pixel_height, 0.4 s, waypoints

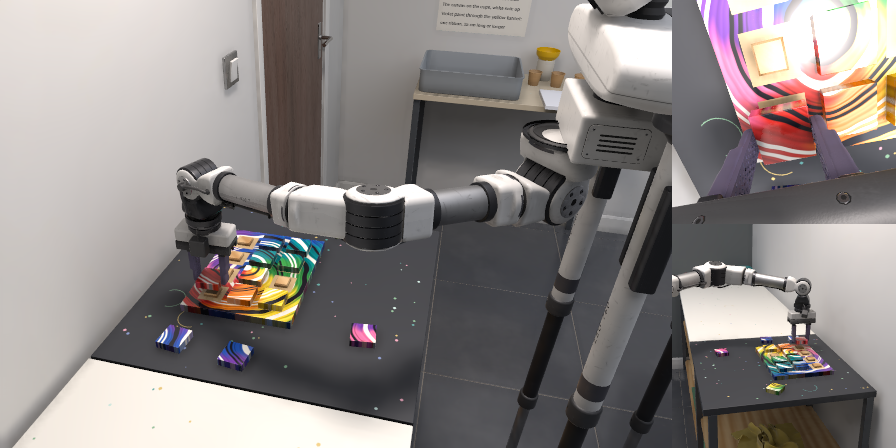R -240 688 904, 0 100 1, 98 0 -20, 49. Base. Camera 749, 1 52 85, 100 -3 0

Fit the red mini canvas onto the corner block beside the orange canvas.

R210277056500501500499 B500500500
